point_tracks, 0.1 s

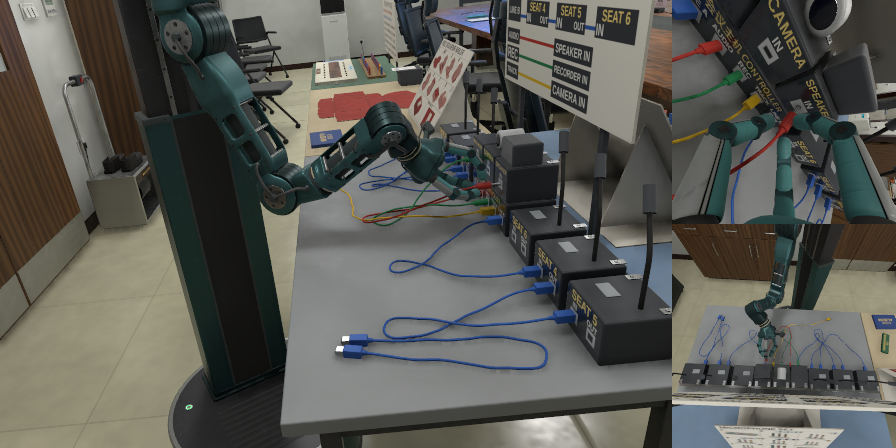R 277 -81 1045, 89 41 21, 25 -4 -97, 26, tips 0 -21 153, 18 11 152, -18 10 152. Base. Camera 508, -10 -90 -43
0: (421.9, 157.1, 1.020)
1: (466.9, 184.4, 1.067)
2: (478.4, 181.7, 1.023)
3: (0.000, -0.021, 0.153)
4: (0.018, 0.011, 0.152)
5: (-0.018, 0.010, 0.152)
base: (0.000, 0.000, 0.000)

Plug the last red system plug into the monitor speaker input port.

0: (420.3, 157.9, 1.021)
1: (465.4, 185.1, 1.068)
2: (476.8, 182.5, 1.024)
4: (0.019, 0.011, 0.153)
5: (-0.018, 0.011, 0.152)
